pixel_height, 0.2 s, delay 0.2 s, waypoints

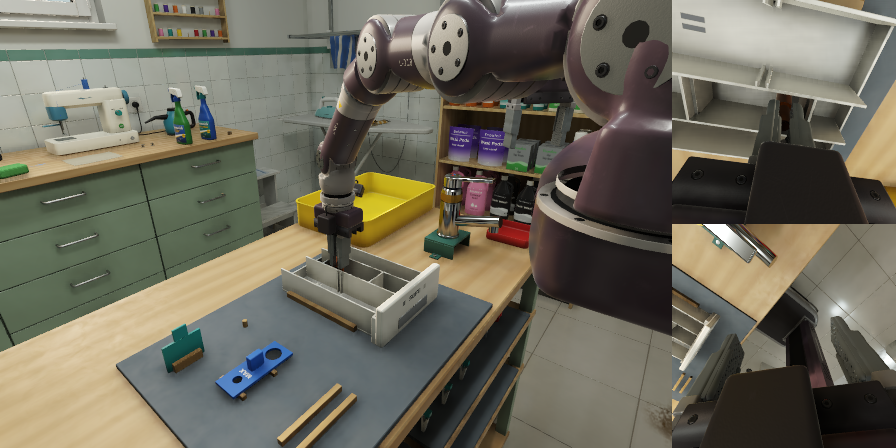R 391 166 772, -1 100 1, 99 1 15, 94. L -4 402 728, 0 100 0, -75 0 66, 11. Base. Camera 473, -1 40 92, 100 3 0

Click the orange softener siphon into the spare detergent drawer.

R533139307 L339259071499500500510 B500500500
